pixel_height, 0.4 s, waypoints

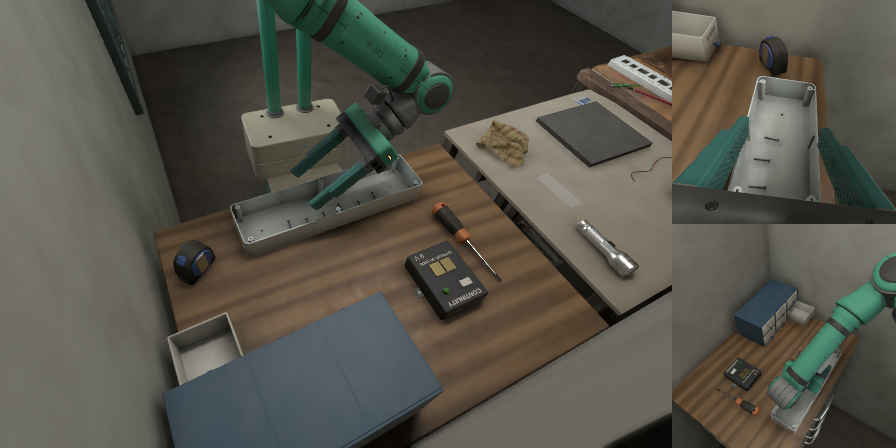R -24 522 481, -74 57 -35, -43 0 90, 78. Camera 613, 5 80 60, 100 -6 0

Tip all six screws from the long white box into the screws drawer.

R307206029500500500550
